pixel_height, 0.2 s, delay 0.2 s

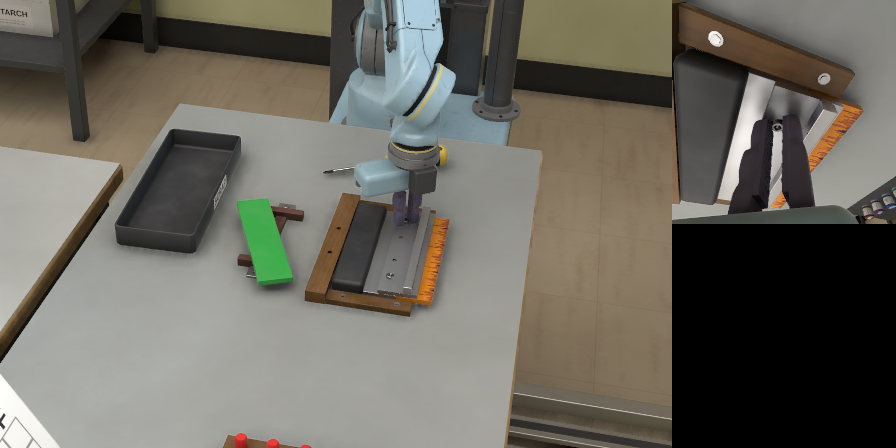R 123 872 1275, 0 100 0, 93 0 36, 9. Camera 903, 1 57 82, 100 -3 0

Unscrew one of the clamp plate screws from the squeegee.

R406212031500399500499
